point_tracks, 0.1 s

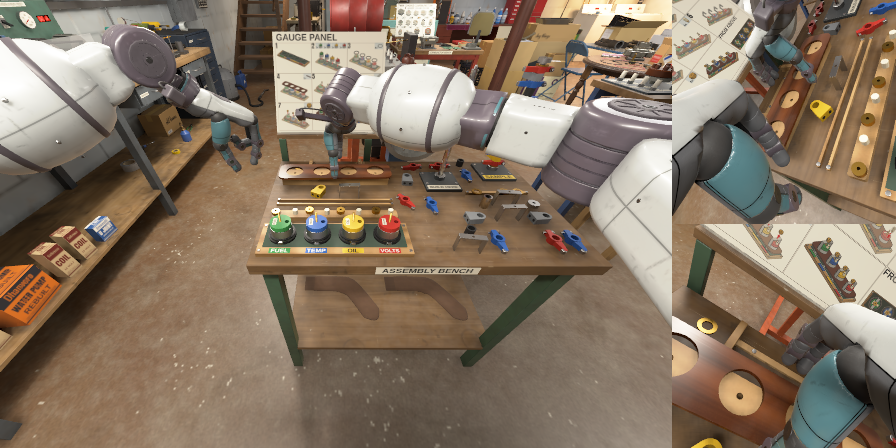R -4 -194 767, 0 73 69, 0 -69 73, 95, tips 21 0 153, 30 116 155, 6 116 155. L -222 -154 597, -1 73 69, -70 48 -52, 12, tips 21 -35 153, 23 -80 155, 8 -54 93. Base. Head 0 43. Camera 448, 0 -73 -68
0: (333.5, 122.4, 0.685)
1: (333.5, 170.8, 0.725)
2: (333.7, 152.3, 0.809)
3: (0.021, 0.000, 0.153)
4: (0.030, 0.116, 0.155)
5: (0.006, 0.116, 0.155)
10: (230.0, 108.1, 0.515)
11: (238.0, 162.1, 0.589)
12: (249.6, 157.6, 0.605)
13: (0.021, -0.035, 0.153)
14: (0.023, -0.080, 0.155)
15: (0.008, -0.054, 0.093)
base: (0.000, 0.000, 0.000)
head: (0.001, 0.750)

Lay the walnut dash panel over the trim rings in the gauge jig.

0: (333.5, 127.1, 0.691)
1: (333.8, 174.8, 0.732)
2: (333.4, 156.1, 0.815)
3: (0.022, 0.000, 0.153)
4: (0.030, 0.115, 0.155)
10: (229.9, 108.0, 0.515)
11: (238.0, 161.9, 0.589)
12: (249.4, 157.5, 0.605)
14: (0.023, -0.081, 0.154)
